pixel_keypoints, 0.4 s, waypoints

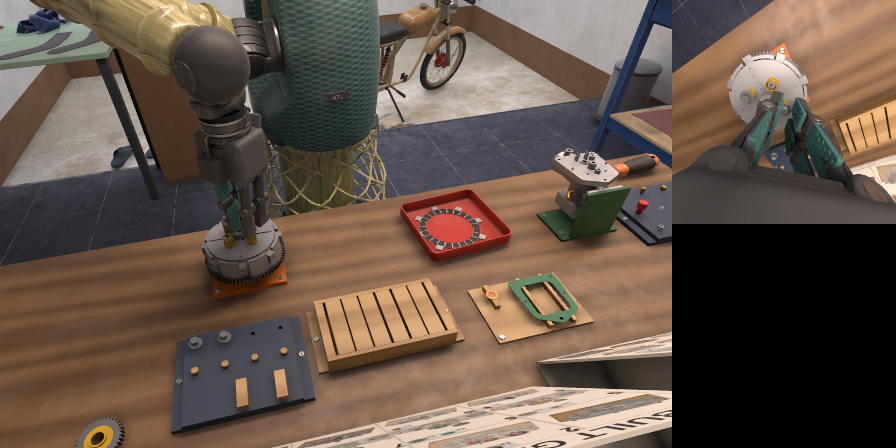R -135 -10 647, 4 76 65, 85 32 -42, 15. Base. Camera 529, -4 -76 -65

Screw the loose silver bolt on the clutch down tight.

R395387501399492483422485517 B500500500
